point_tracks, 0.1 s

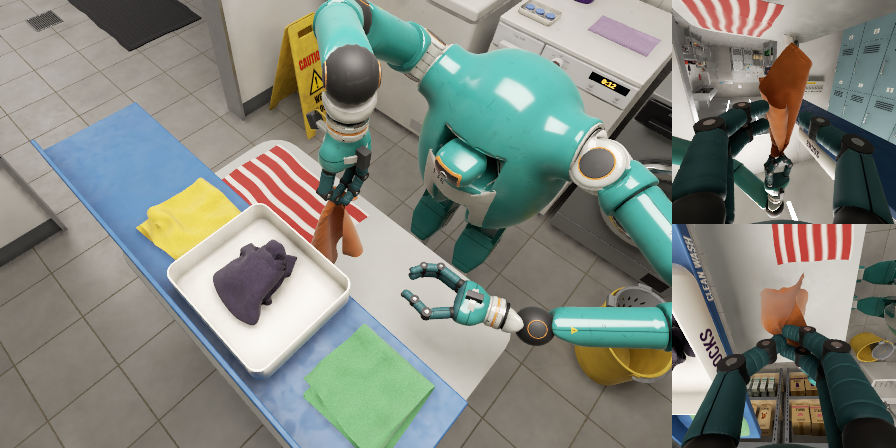R 8 -49 715, -5 58 81, 73 -54 43, 0, tips 0 -6 146, 12 6 147, -12 1 145. L 156 122 853, -92 -29 28, -40 76 -51, 32, tips 0 25 145, 12 -24 146, -12 -24 146. Base. Camera 1809, 2 -55 -83
0: (344.4, 142.1, 0.617)
1: (335.4, 197.3, 0.711)
2: (343.9, 191.3, 0.719)
3: (0.000, -0.006, 0.146)
4: (0.012, 0.006, 0.147)
5: (-0.012, 0.001, 0.145)
10: (471.9, 303.9, 0.820)
11: (408.2, 294.5, 0.840)
12: (416.1, 272.9, 0.867)
13: (0.000, 0.025, 0.145)
14: (0.012, -0.024, 0.146)
15: (-0.012, -0.024, 0.146)
base: (0.000, 0.000, 0.000)

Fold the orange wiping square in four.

0: (344.7, 141.9, 0.617)
1: (335.7, 197.2, 0.710)
2: (344.1, 191.2, 0.719)
3: (0.000, 0.026, 0.124)
4: (0.012, -0.020, 0.132)
5: (-0.012, -0.019, 0.133)
10: (471.9, 304.1, 0.820)
11: (408.3, 294.6, 0.840)
12: (416.1, 273.0, 0.866)
